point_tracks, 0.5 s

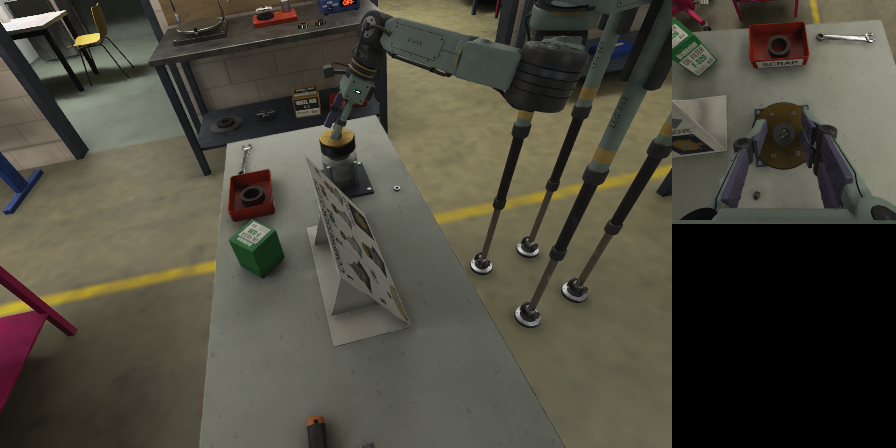R -2 -250 917, -40 69 61, -9 -69 72, 43. Base. Camera 638, -11 -71 -69
0: (354.0, 83.4, 0.844)
1: (335.3, 132.5, 0.895)
2: (333.2, 120.6, 0.940)
base: (0.000, 0.000, 0.000)

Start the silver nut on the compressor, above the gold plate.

0: (353.9, 71.6, 0.825)
1: (335.7, 121.6, 0.881)
2: (333.1, 112.4, 0.915)
